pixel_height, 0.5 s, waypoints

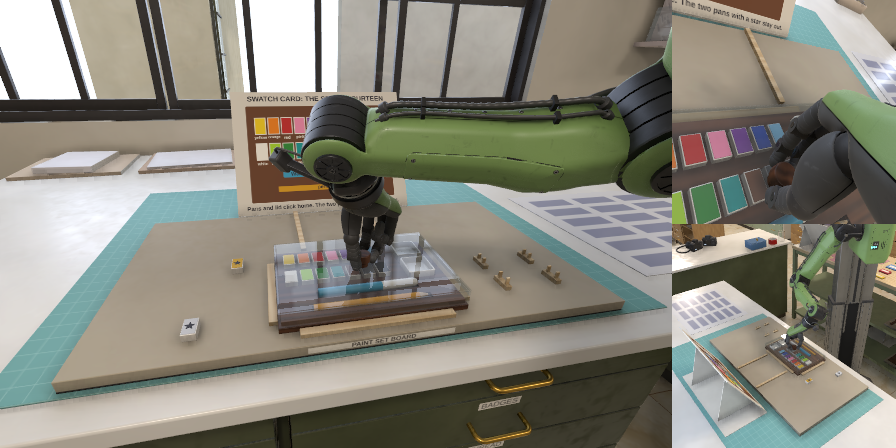R 44 268 432, -3 100 -1, 57 2 82, 16, tips 15 31 124, 24 62 125, 5 62 124, -11 43 56. Camera 337, 1 44 90, 100 -1 0

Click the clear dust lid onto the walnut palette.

R362251079500500498485t501509498i498495498m500496499r500500500
